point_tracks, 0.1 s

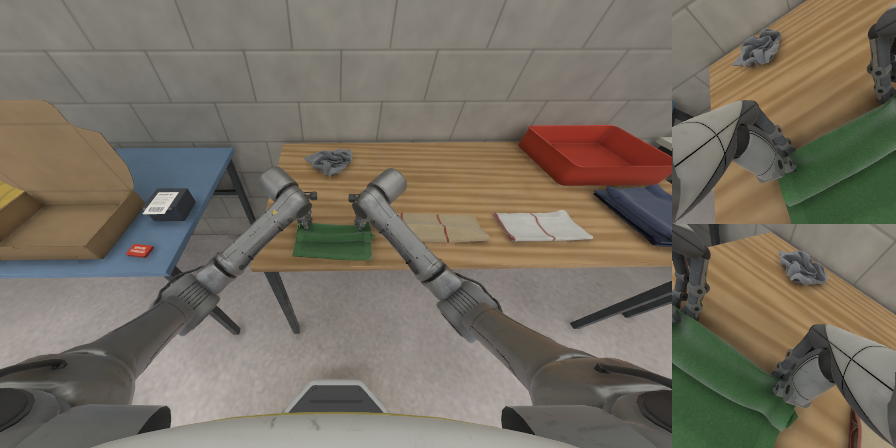R 83 1 778, -13 79 59, -7 -60 79, 4, tips 16 34 134, 26 54 136, 9 55 137, -11 53 132. L -101 -4 782, 13 80 59, -5 60 -80, 5, tips 16 -33 135, 25 -53 135, 9 -55 137, -11 -53 132. Base. Head 0 49. Camera 622, 0 -66 -75
0: (366.1, 193.2, 0.707)
1: (359.3, 225.5, 0.769)
2: (358.3, 221.3, 0.788)
3: (0.016, 0.034, 0.134)
4: (0.026, 0.054, 0.136)
5: (0.009, 0.055, 0.137)
6: (-0.011, 0.053, 0.132)
10: (298.4, 191.7, 0.711)
11: (305.6, 224.1, 0.772)
12: (306.7, 219.8, 0.792)
13: (0.016, -0.033, 0.135)
14: (0.025, -0.053, 0.135)
15: (0.009, -0.055, 0.137)
16: (-0.011, -0.053, 0.132)
base: (0.000, 0.000, 0.000)
head: (0.001, 0.848)

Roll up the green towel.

0: (368.0, 194.2, 0.686)
1: (359.9, 223.7, 0.763)
2: (359.2, 219.6, 0.777)
3: (0.021, 0.072, 0.118)
4: (0.019, 0.033, 0.125)
5: (0.006, 0.041, 0.130)
6: (-0.011, 0.052, 0.132)
10: (296.2, 192.8, 0.689)
11: (305.0, 222.4, 0.767)
12: (305.7, 218.4, 0.781)
13: (0.021, -0.074, 0.117)
14: (0.019, -0.033, 0.125)
15: (0.005, -0.041, 0.129)
16: (-0.011, -0.051, 0.132)
